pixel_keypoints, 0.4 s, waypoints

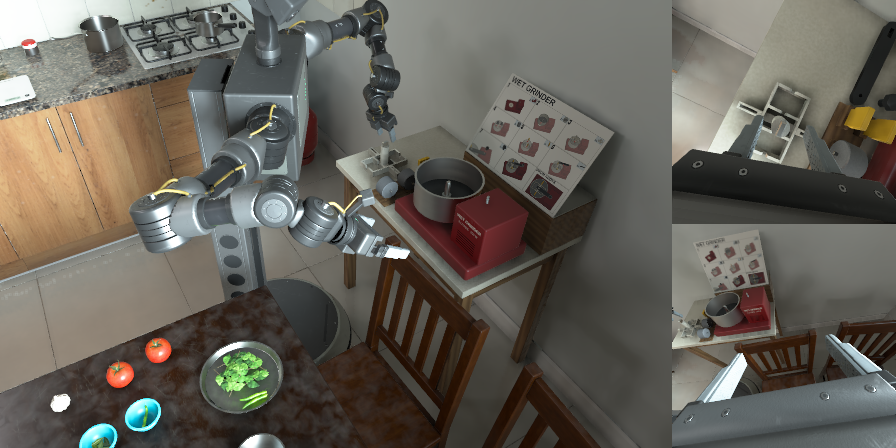R 103 28 1174, 70 15 70, 54 52 -66, 110. L 192 -337 2113, 27 52 81, 69 48 -54, 57. Base. Camera 1314, -1 -74 -67

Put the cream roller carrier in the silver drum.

R509506500530495500567545500 L543339506556377506541365505 B500500500
